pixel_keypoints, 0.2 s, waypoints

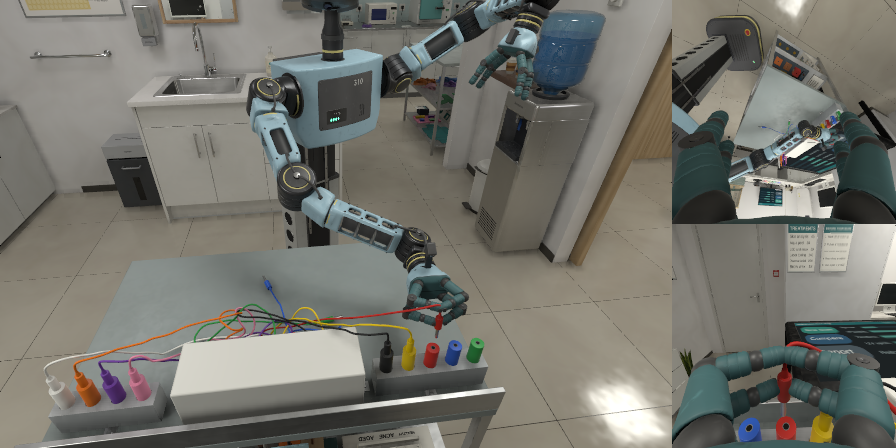R 194 178 680, 8 57 -82, -100 6 -6, 0, tips 19 -4 106, 19 5 107, -19 11 107, -19 -11 107. L 411 -347 949, -33 88 33, 57 47 -67, 112, tips 19 66 131, 19 -66 131, -19 -66 131, -19 66 131. Base. Camera 734, -1 -82 -57

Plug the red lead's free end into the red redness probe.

R587581506611648506600649506t500514487i500479476m500478477r500522477 L682224504683307504638289504 B500500500
